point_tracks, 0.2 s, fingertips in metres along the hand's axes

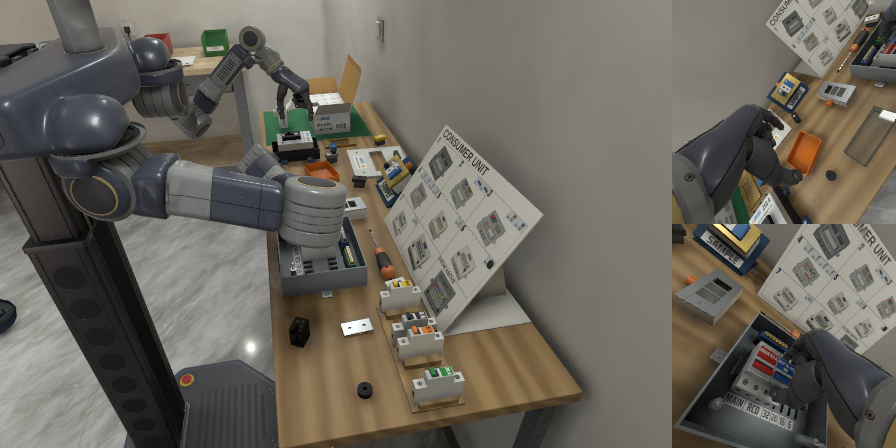R -41 26 1014, 5 82 57, 99 -13 10, 27, tips 14 14 124, 15 68 125, 6 45 63, -10 43 56, -22 42 51. L -116 -318 1246, 4 83 56, -96 -11 24, 49, tips 15 -3 124, 15 -91 126, 6 -44 74, -10 -40 66, -21 -39 60. Base. Camera 656, -4 -83 -56
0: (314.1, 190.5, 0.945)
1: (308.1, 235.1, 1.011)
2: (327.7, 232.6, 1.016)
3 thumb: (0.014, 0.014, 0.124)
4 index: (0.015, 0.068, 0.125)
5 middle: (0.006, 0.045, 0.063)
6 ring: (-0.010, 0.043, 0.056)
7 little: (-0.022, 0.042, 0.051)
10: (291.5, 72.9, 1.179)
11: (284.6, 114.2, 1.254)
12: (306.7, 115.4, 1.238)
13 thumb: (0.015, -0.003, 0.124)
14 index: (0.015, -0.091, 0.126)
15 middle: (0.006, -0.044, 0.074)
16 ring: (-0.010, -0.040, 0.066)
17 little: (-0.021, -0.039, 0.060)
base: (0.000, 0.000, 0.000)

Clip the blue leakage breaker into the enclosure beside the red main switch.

0: (313.9, 197.7, 0.955)
1: (310.9, 241.2, 1.021)
2: (324.2, 239.5, 1.024)
3 thumb: (0.016, 0.039, 0.119)
4 index: (0.018, 0.048, 0.119)
7 little: (-0.021, 0.042, 0.052)
10: (292.2, 73.0, 1.180)
11: (285.2, 114.2, 1.255)
12: (307.2, 115.5, 1.239)
16 ring: (-0.010, -0.041, 0.066)
17 little: (-0.021, -0.039, 0.059)
